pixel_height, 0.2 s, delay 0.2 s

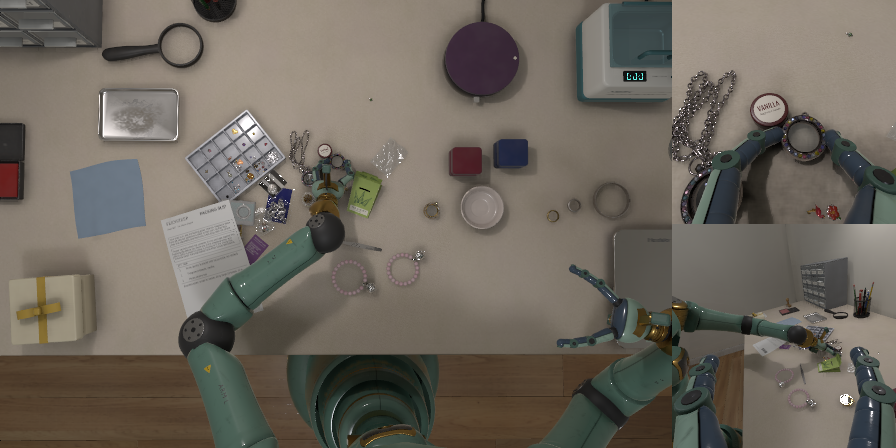R 313 644 -82, -97 7 24, 25 13 96, 83, tips 0 -50 96, 0 49 97. L -3 916 151, 5 63 78, 100 0 -6, 26, tips 0 32 96, 0 -5 96. Camera 924, 1 100 4, 100 -1 0

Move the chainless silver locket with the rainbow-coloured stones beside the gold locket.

R560291260488507492482t500512500i500488500 L328166022500500500485t500491500i500511495
